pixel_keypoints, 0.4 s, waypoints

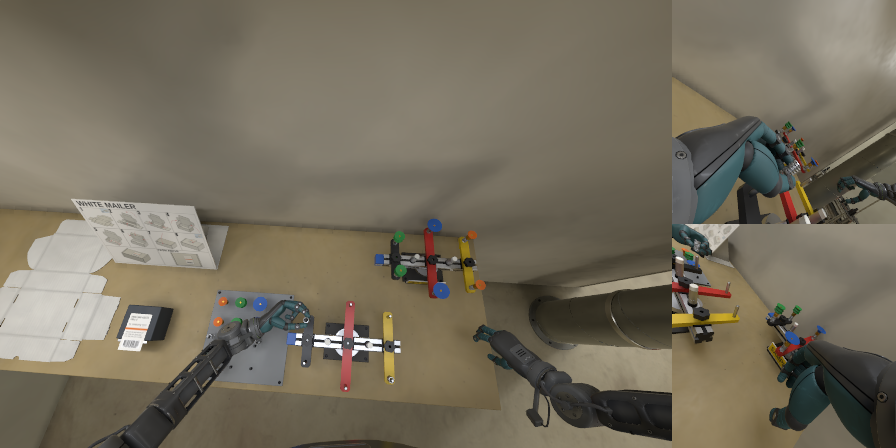R 427 352 700, 0 39 92, -42 -84 35, 38, tips 15 20 124, 24 73 126, 6 74 125, -10 40 66. L -96 293 749, 97 24 -10, -26 88 -39, 12, tips 15 -33 125, 24 -60 126, 6 -59 126, -10 -42 59. Base. Camera 1836, 0 -40 -92

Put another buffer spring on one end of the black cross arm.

R675688500653696502642669498t500500500i500501500m500500500r500500500 L432624509467645512470635504t500493498i500503499m499503499r500500500 B500500500
